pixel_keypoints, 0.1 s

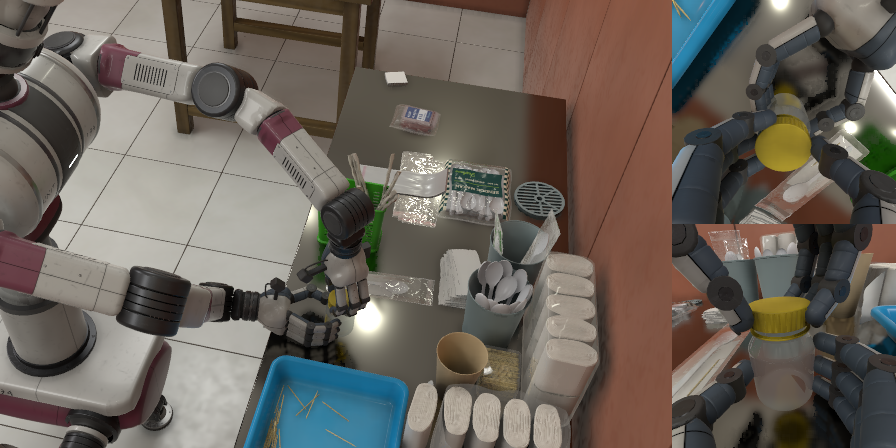R -9 182 1549, 99 12 9, -2 71 -70, 49, tips 0 -35 144, 23 34 146, 0 32 147, -23 31 147. L 8 144 1507, -5 69 72, -47 -65 60, 44, tips 0 31 144, 23 -16 146, 0 -30 146, -23 -22 147. Camera 1272, 5 -70 -72

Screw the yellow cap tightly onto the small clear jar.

R435624500495619497494651504t500523494i500498500m500481496r500481496 L507548501503594499504623502t500477493i500507498m500513497r500516495
